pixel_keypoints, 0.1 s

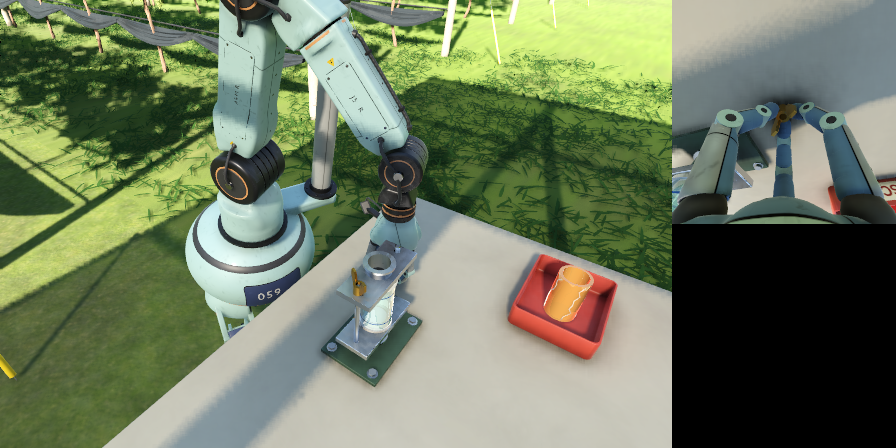R 112 101 802, 0 80 60, 100 -6 7, 11, tips 0 -15 147, 11 8 147, -10 6 147. Camera 581, 0 -80 -60

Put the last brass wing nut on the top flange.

R559502498549572499558571498t500506497i491493495m507496496
